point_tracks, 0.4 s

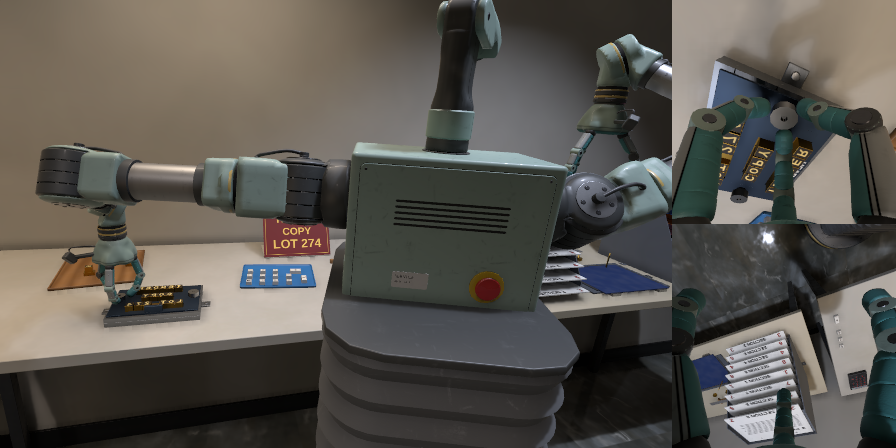R 566 -110 852, -6 96 29, -82 -21 54, 142, tips 0 -82 147, 71 41 147, -71 41 147. L -536 173 949, -7 95 30, -94 -16 31, 29, tips 0 22 146, 20 -11 147, -20 -12 147. Base. Camera 519, 6 -96 -29
0: (603.9, 117.8, 0.818)
1: (634.8, 179.2, 0.809)
2: (549.1, 168.7, 0.896)
3: (0.000, -0.082, 0.147)
4: (0.071, 0.041, 0.147)
5: (-0.071, 0.041, 0.147)
10: (113.4, 247.6, 0.914)
11: (111.1, 290.7, 0.957)
12: (126.2, 295.0, 0.942)
13: (0.000, 0.022, 0.146)
14: (0.020, -0.011, 0.147)
15: (-0.020, -0.012, 0.147)
base: (0.000, 0.000, 0.000)

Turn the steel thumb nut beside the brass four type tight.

0: (603.8, 117.8, 0.818)
1: (634.8, 179.2, 0.809)
2: (549.0, 168.7, 0.896)
10: (113.5, 248.0, 0.913)
11: (107.5, 296.4, 0.931)
12: (129.2, 290.3, 0.966)
14: (0.020, -0.011, 0.146)
